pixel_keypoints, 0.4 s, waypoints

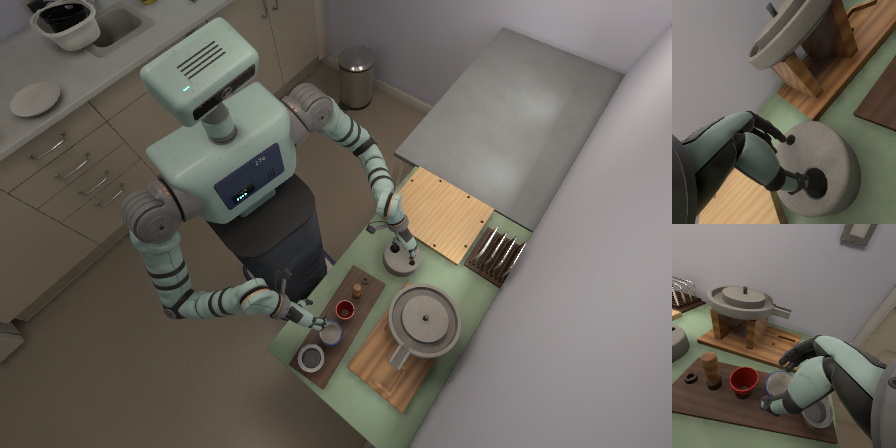R -53 243 916, 41 7 91, 66 66 -35, 48, tips 13 9 104, 18 70 106, 3 70 105. L 221 89 1077, 4 44 90, -72 -61 33, 35, tips 13 -7 104, 12 -72 106, 6 -36 62. Base. Camera 1876, -4 -44 -90

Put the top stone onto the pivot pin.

R458640500472613502489644498t500500499m500500500 L573520499562535497572549500i500500500m500500500 B500500500
